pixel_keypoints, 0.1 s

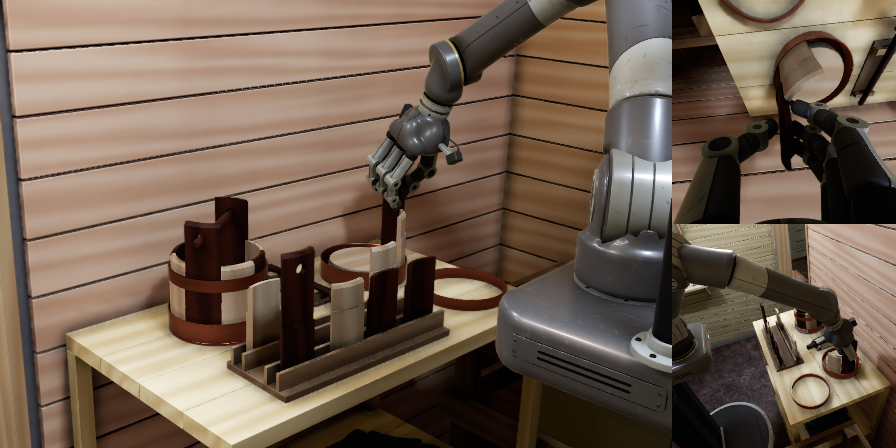R 115 -67 1716, -34 78 53, -79 7 -60, 12, tips 0 -20 176, 30 18 179, 0 15 178, -30 19 178. Base. Camera 630, 2 -95 -31

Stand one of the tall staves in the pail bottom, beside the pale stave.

R583369500567446501550447498t500497500i500503500m500506500r500501500 B500500500
